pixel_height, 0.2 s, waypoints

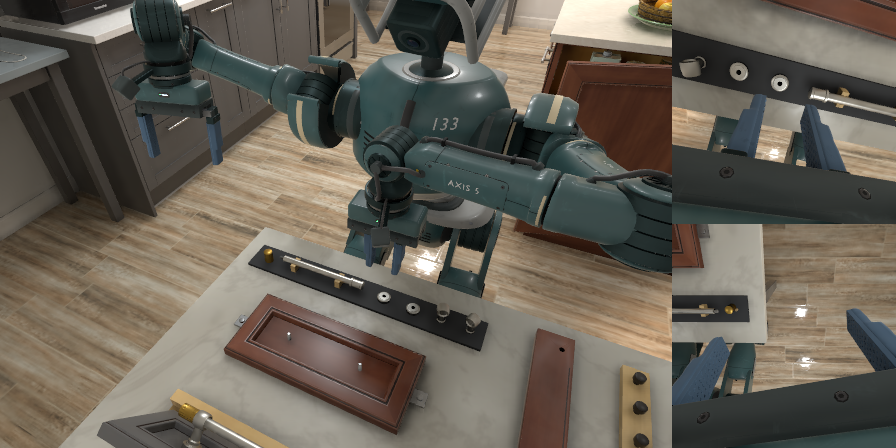R -268 389 650, -3 99 -13, -97 1 24, 110. L 67 518 507, -1 100 1, -90 -1 43, 34. Base. Camera 627, -1 65 76, 100 2 0

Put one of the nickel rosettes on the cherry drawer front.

R184152238 L383266095500501500500 B500500500
